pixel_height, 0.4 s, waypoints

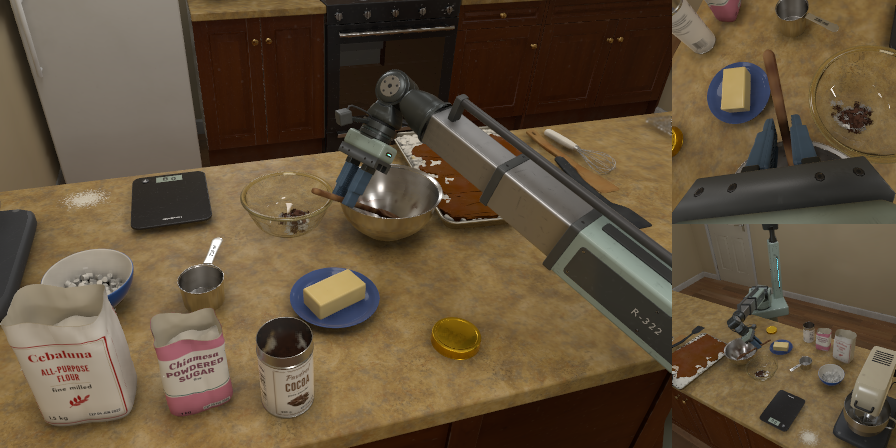R 22 554 898, -44 81 -39, -66 0 75, 21. Camera 682, 1 57 82, 100 -1 0

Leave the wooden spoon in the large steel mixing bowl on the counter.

R344195130500500500512
